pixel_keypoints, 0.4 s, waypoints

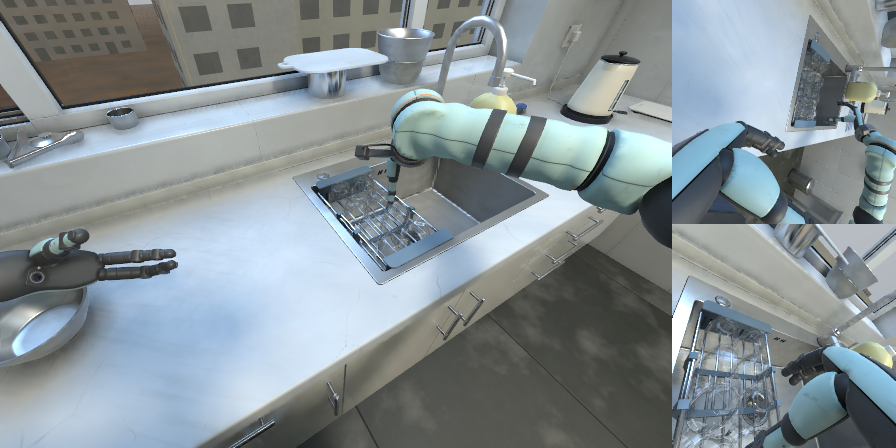R 117 -81 566, -2 71 71, 17 -69 70, 75, tips 12 -5 105, 18 83 105, 3 83 105. L -215 27 280, 96 -24 -13, -20 -31 -93, 81, tips 12 11 103, 18 -89 104, 4 -89 106. Base. Head 0 32. Camera 474, 0 -72 -70

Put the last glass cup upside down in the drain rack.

R584325378571445384570401407t500500500i500500500m500501500 L201573500t501501499i500499500m500500500 B500500500 E501500
